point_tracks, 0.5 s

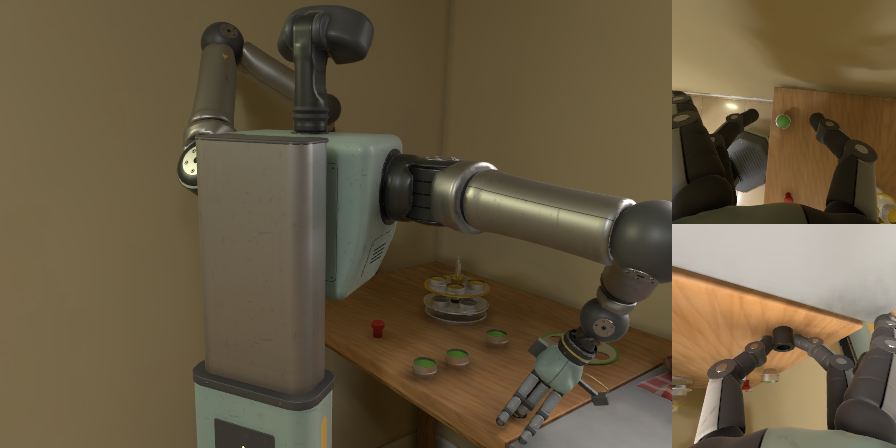R 352 344 1047, -45 78 44, -49 19 -85, 19, tips 0 -20 145, 23 98 133, 0 17 146, -23 97 134. L -111 -60 1547, -30 75 58, 81 -12 57, 59, tips 0 40 145, 23 -101 131, 0 -38 147, -23 -102 129. Base. Camera 582, 1 -98 -22
0: (561.0, 362.6, 0.994)
1: (523.0, 400.1, 1.063)
2: (518.7, 409.8, 1.030)
3: (0.000, -0.020, 0.145)
4: (0.023, 0.098, 0.133)
5: (0.000, 0.017, 0.146)
6: (-0.023, 0.097, 0.134)
10: (307.1, 166.6, 1.477)
11: (307.2, 200.2, 1.570)
12: (283.0, 202.9, 1.524)
13: (0.000, 0.040, 0.145)
14: (0.023, -0.101, 0.131)
15: (0.000, -0.038, 0.147)
16: (-0.023, -0.102, 0.129)
base: (0.000, 0.000, 0.000)

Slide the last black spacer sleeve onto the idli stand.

0: (561.9, 352.4, 0.990)
1: (522.9, 392.2, 1.053)
2: (520.3, 398.2, 1.033)
3: (0.000, -0.011, 0.142)
5: (0.000, 0.003, 0.140)
6: (-0.023, 0.099, 0.132)
10: (307.1, 166.5, 1.477)
11: (307.3, 200.2, 1.570)
12: (283.0, 202.9, 1.524)
13: (0.000, 0.040, 0.146)
14: (0.023, -0.104, 0.128)
